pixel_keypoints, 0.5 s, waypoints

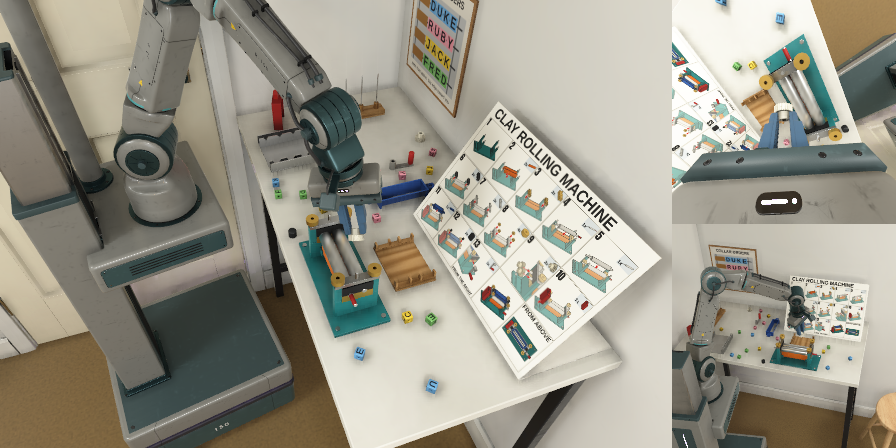R 33 3 864, 18 68 71, -98 5 20, 15. Camera 796, 0 -70 -72

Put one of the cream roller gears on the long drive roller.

R512360661511457591501457574
